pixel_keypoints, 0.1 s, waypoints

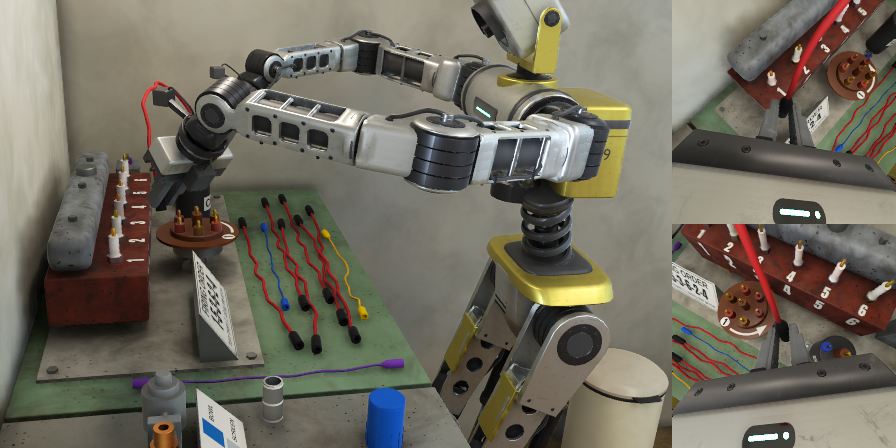R -248 -140 1506, -50 85 -16, -77 -36 53, 15. L -258 -40 1140, -54 55 64, 69 -15 71, 15. Base. Camera 608, 4 -93 -35

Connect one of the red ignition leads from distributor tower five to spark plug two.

R403347470368420463362414459 L342393541311447536300450546 B500500500
